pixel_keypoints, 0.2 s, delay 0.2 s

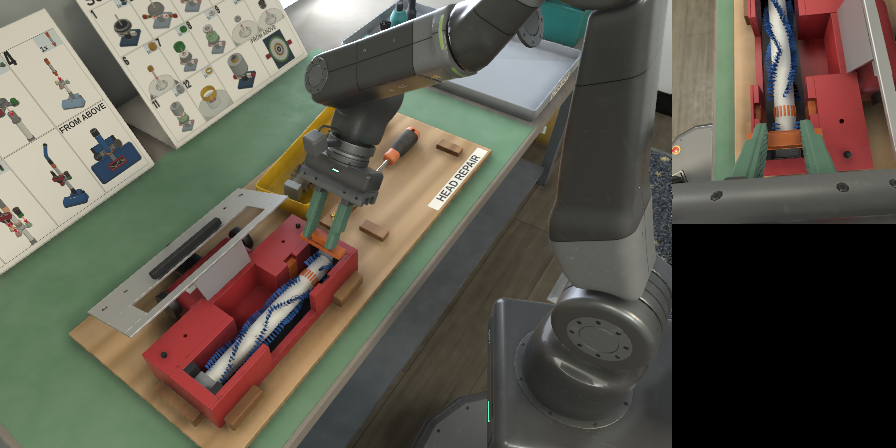R -22 16 825, -31 90 31, -80 -42 42, 31. Base. Camera 1600, -3 -67 -74

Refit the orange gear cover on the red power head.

R492427476472544484461534469 B500500500
